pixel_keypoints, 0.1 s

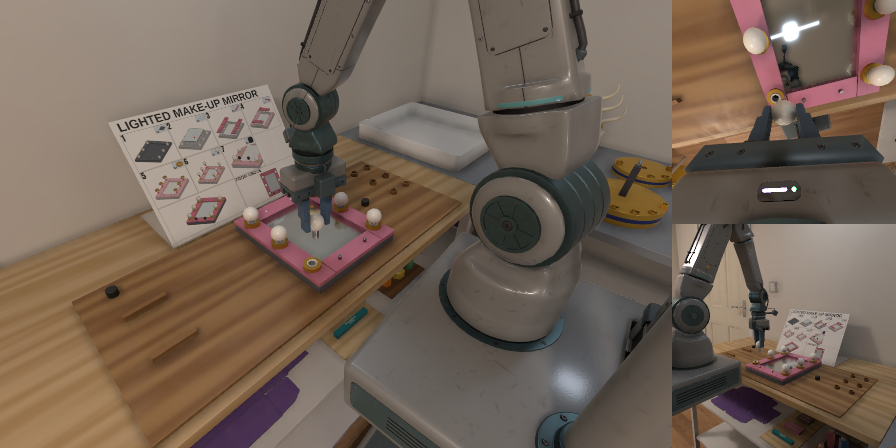R -39 -5 678, 0 81 59, 81 -35 47, 34. Base. Camera 534, 0 -81 -59

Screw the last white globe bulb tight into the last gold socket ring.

R472433498465524497484507499
